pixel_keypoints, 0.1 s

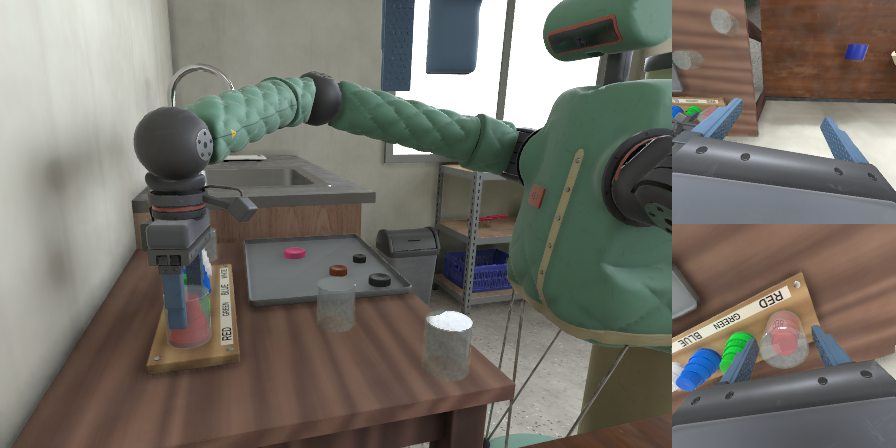R -196 106 552, -1 97 24, 6 24 -97, 75. L 47 -93 242, -1 97 24, 6 24 -97, 110. Camera 301, 1 -97 -24

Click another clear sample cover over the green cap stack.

R344483499 L593062500618230500557276500
